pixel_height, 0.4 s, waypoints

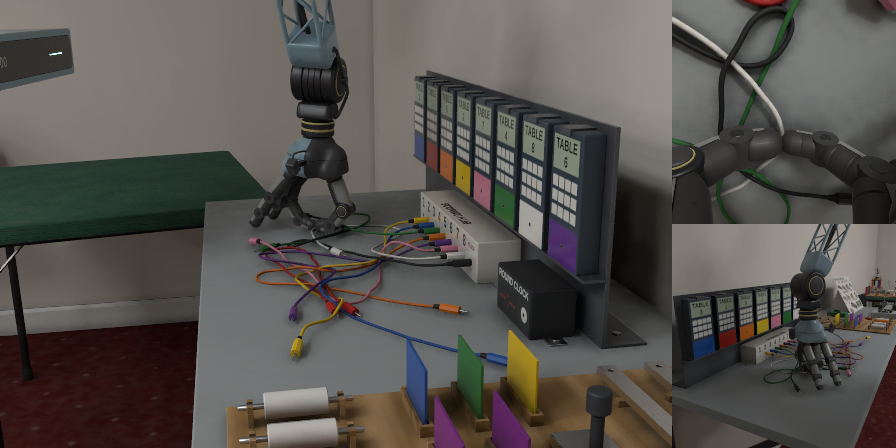R -49 402 1415, -6 100 4, -87 -7 49, 0, tips 0 -14 158, 30 112 167, 0 7 161, -30 113 166. Base. Camera 411, -1 27 96, 100 3 0

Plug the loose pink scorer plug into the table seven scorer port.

R295214024503496506500t500503499i500494504m500495497r500494504 B500500500
